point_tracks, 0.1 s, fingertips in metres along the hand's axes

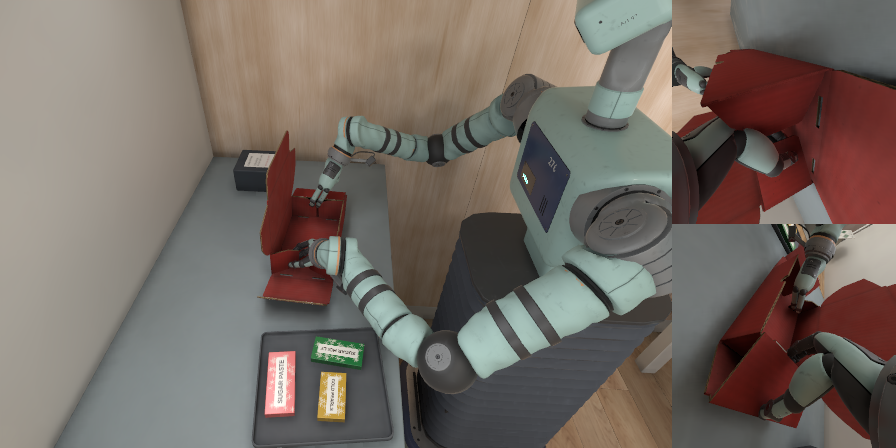R -40 -70 1086, -30 58 76, -44 62 -65, 55, tips 7 -2 104, 17 63 105, 4 69 104. L -105 91 954, -78 43 45, -14 59 -80, 2, tips 13 -32 102, 16 -45 103, 3 -46 103. Base. Camera 720, 2 -75 -66
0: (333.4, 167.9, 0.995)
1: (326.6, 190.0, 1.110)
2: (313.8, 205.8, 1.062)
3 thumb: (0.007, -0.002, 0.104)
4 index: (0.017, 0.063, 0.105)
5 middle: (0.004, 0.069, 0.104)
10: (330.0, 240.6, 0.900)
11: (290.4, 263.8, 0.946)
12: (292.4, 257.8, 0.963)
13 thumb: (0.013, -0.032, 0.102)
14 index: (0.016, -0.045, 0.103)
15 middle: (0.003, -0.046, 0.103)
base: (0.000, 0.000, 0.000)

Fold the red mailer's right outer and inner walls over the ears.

0: (334.4, 172.9, 1.007)
1: (322.5, 194.6, 1.116)
2: (313.5, 207.7, 1.075)
3 thumb: (0.013, 0.028, 0.102)
4 index: (0.017, 0.060, 0.105)
5 middle: (0.004, 0.067, 0.104)
10: (330.5, 241.9, 0.906)
11: (290.8, 264.3, 0.952)
12: (292.6, 258.8, 0.968)
13 thumb: (0.015, -0.045, 0.097)
14 index: (0.016, -0.037, 0.099)
